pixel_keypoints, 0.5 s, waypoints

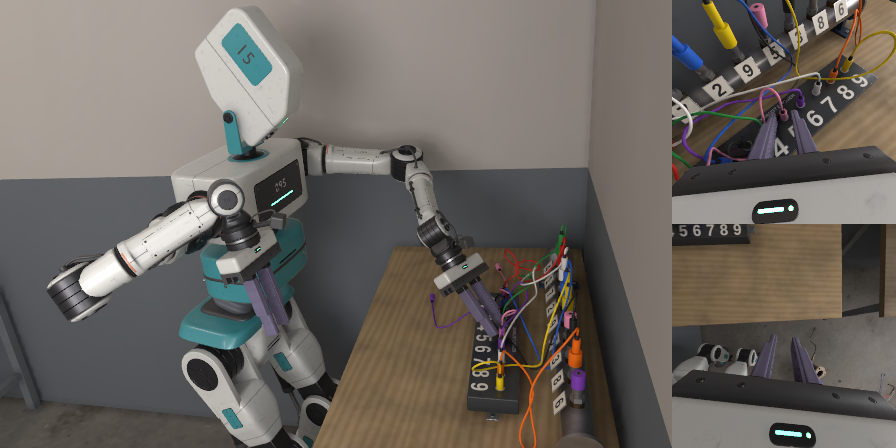R -111 187 1168, 33 91 27, -44 39 -81, 27. L 364 234 1405, 53 83 -18, -73 34 -59, 27. Base. Camera 1659, -11 -92 -39

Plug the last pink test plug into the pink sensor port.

R417562500 L616520521627597537641585533 B500500500
